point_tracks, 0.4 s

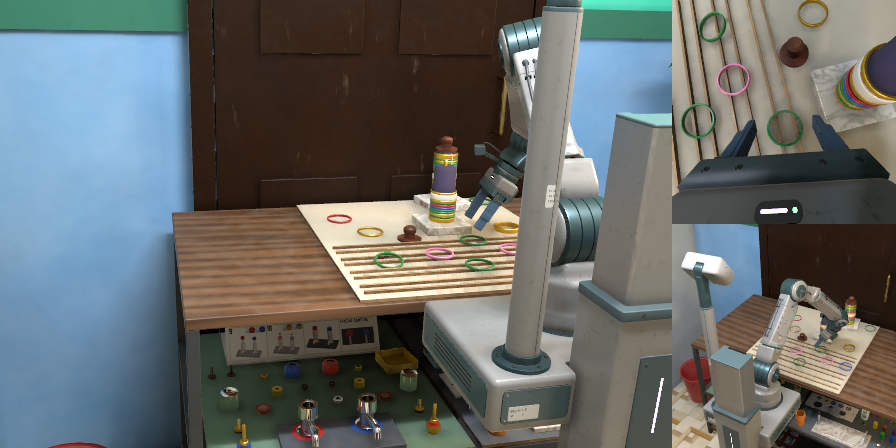R 333 -13 1769, -52 82 24, -7 -32 94, 80. Base. Camera 599, 3 -95 -31
0: (503.0, 176.1, 1.741)
1: (479.3, 224.5, 1.722)
2: (469.0, 211.4, 1.817)
base: (0.000, 0.000, 0.000)

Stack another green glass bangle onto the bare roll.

0: (502.5, 178.0, 1.743)
1: (479.0, 226.4, 1.724)
2: (468.6, 213.3, 1.818)
